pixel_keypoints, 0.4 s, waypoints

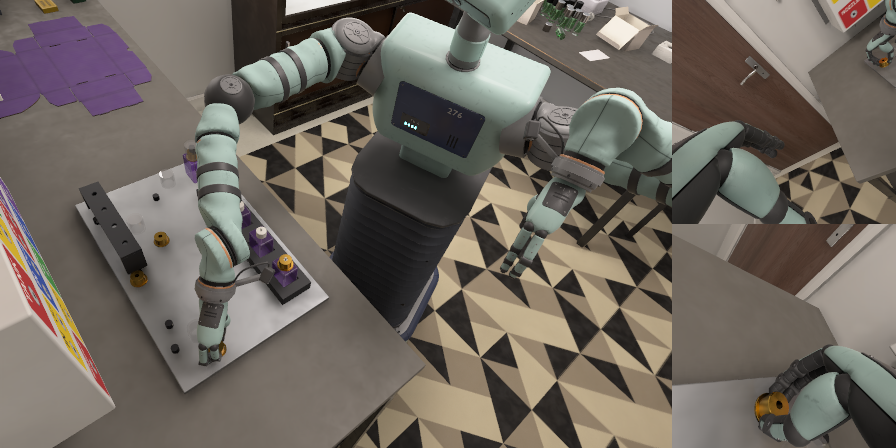R -213 221 763, -13 62 77, -18 75 -63, 19, tips 13 22 104, 20 52 106, 5 54 105. L 270 32 635, -14 62 77, 49 -63 60, 81, tips 13 10 103, 18 -89 104, 3 -90 105. Base. Camera 784, 14 -62 -77

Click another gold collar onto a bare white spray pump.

R377618482385656478380675490t501510498i499495498m500496499 L723449500 B500500500
